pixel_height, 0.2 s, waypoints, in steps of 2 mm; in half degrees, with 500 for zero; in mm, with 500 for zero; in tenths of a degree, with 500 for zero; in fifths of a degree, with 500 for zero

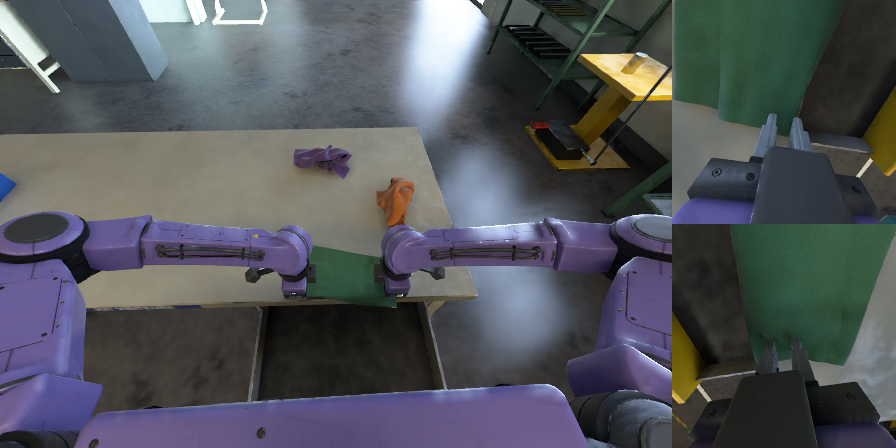R 134 640 251, 0 100 0, -3 0 100, 22. L -91 634 246, 0 100 0, 3 0 -100, 22. Base. Head -3 54. Camera 1476, 0 81 58, 100 0 0

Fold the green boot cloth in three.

R387287421500500500500 L299287426500500500500 B500500500
